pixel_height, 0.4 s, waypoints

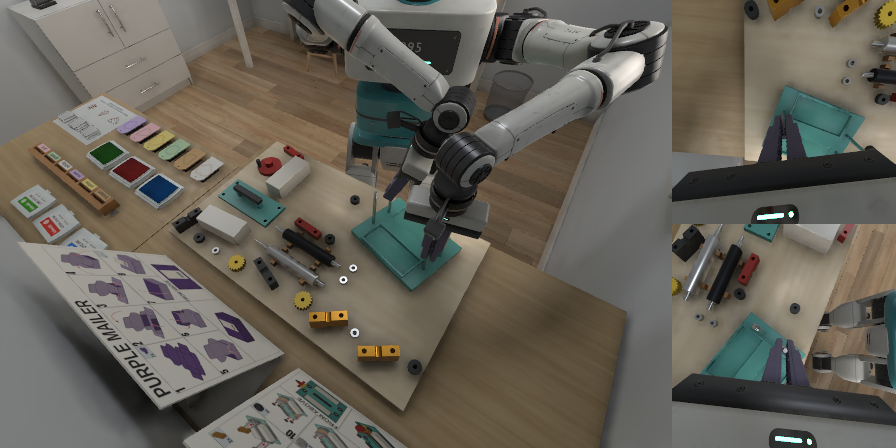R 102 563 499, -32 94 13, 37 0 93, 8. L 166 566 330, 0 100 0, -93 0 37, 8. Base. Camera 681, -4 81 59, 100 5 0

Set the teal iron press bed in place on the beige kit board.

R390191116500500500492 L428251112500500500492
